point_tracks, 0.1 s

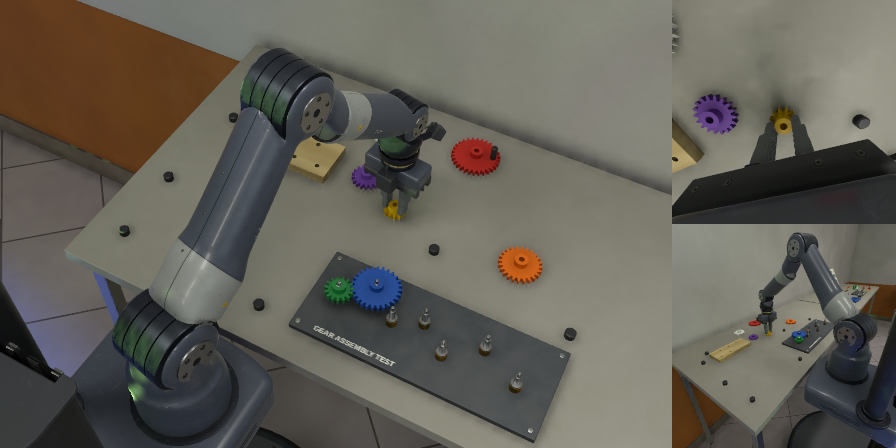R 108 -37 1501, 1 62 79, 80 47 -37, 23. Base. Camera 1177, 0 -62 -78
0: (397.5, 158.1, 1.407)
1: (384.3, 197.4, 1.509)
2: (403.7, 208.2, 1.493)
base: (0.000, 0.000, 0.000)

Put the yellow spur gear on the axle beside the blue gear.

0: (397.2, 156.8, 1.404)
1: (389.1, 199.2, 1.502)
2: (398.3, 204.2, 1.495)
